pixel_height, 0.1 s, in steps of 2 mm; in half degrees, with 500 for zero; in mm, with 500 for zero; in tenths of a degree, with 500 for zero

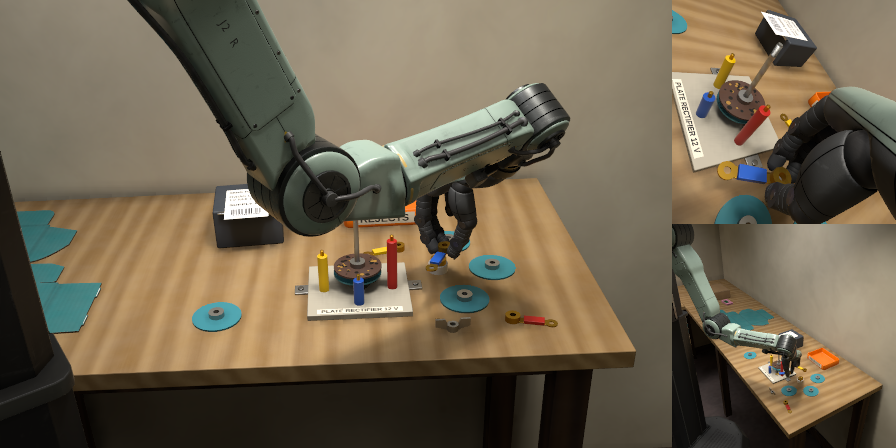R 141 586 1026, -1 100 0, -65 -1 76, 10, tips 20 42 148, 31 72 150, 8 71 149, -14 52 68. Base. Camera 1528, -2 47 88, 100 5 0

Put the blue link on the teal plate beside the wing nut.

R463264453500500499490t501516495i499491497m500492497r500500500 B500500500
